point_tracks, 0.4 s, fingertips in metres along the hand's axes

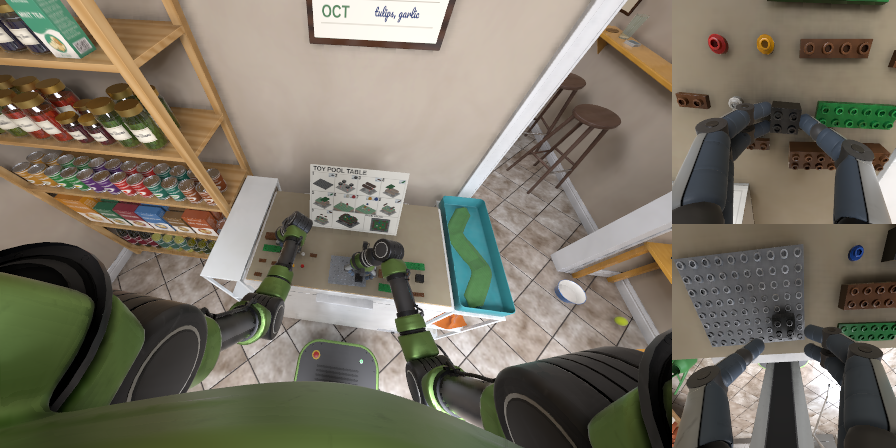R 95 200 897, 0 54 84, 99 9 -6, 44, tips 0 -31 145, 12 30 147, -12 30 147. L -202 110 1013, 0 54 84, -99 -14 9, 28, tips 0 24 146, 12 -21 146, -12 -21 146. Base. Camera 946, 0 -54 -84
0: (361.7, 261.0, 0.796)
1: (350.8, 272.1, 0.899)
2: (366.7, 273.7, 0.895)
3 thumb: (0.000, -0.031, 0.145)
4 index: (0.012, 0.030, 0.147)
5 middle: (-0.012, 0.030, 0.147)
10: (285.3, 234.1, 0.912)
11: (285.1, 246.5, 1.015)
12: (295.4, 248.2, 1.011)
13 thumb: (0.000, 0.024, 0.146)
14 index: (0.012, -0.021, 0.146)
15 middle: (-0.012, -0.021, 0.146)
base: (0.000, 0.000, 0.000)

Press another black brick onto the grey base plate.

0: (363.6, 260.7, 0.795)
1: (352.3, 271.9, 0.898)
2: (368.6, 273.5, 0.894)
3 thumb: (0.000, -0.032, 0.145)
4 index: (0.012, 0.031, 0.147)
5 middle: (-0.012, 0.031, 0.147)
10: (285.7, 233.8, 0.908)
11: (287.4, 246.7, 1.011)
12: (294.0, 247.7, 1.008)
13 thumb: (0.000, 0.000, 0.136)
14 index: (0.012, -0.004, 0.140)
15 middle: (-0.012, -0.004, 0.140)
